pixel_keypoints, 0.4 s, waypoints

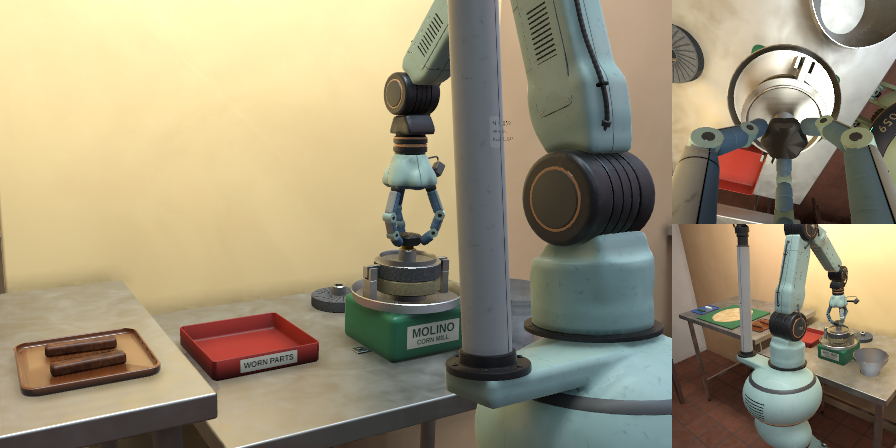R 129 23 1193, -1 98 18, 31 17 -93, 41, tips 0 -28 146, 25 14 146, -25 14 146. Base. Camera 1232, 1 -98 -18

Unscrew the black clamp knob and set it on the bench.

R572420501565514503577524497t500495500i504502500m496502500 B500500500
